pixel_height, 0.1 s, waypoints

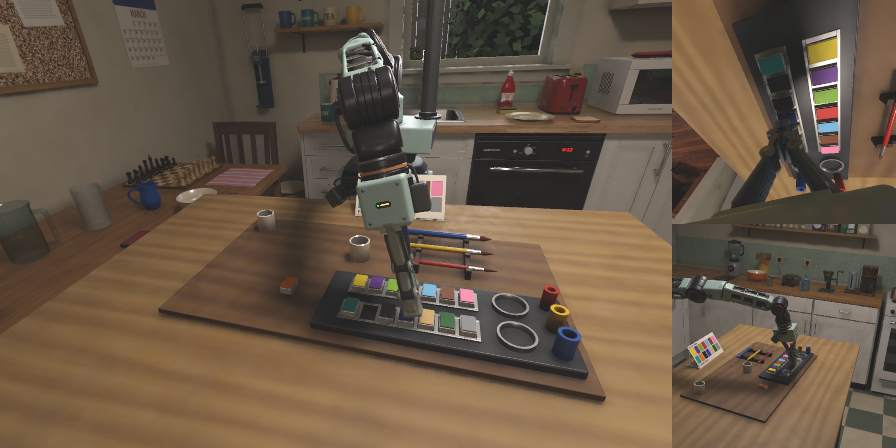R 92 321 381, 19 94 -27, 28 21 94, 0. Base. Camera 383, -2 45 89, 100 4 0

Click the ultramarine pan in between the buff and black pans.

R409317036501499500500 B499500500
